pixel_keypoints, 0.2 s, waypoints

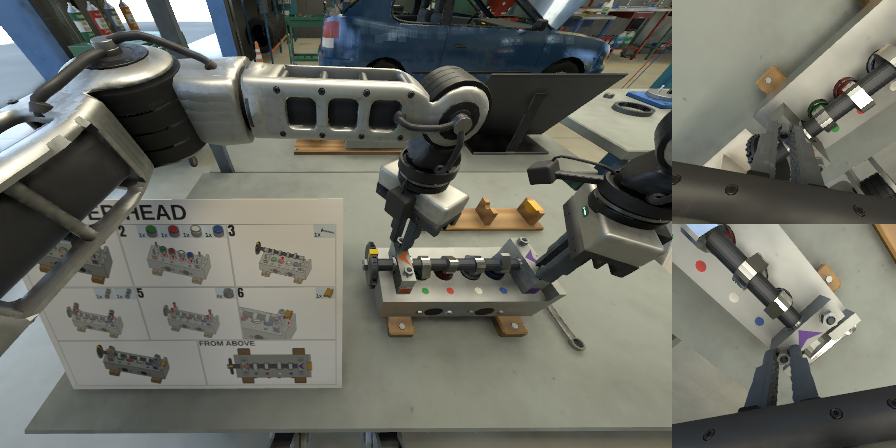R 322 67 340, 0 68 73, 51 -63 59, 14. L 112 25 379, 0 68 73, 57 60 -56, 14. Base. Head 0 47. Camera 438, 0 -68 -73

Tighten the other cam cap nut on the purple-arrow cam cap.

R783478500710572512709557488 L584433499569526510560515490 B500500500
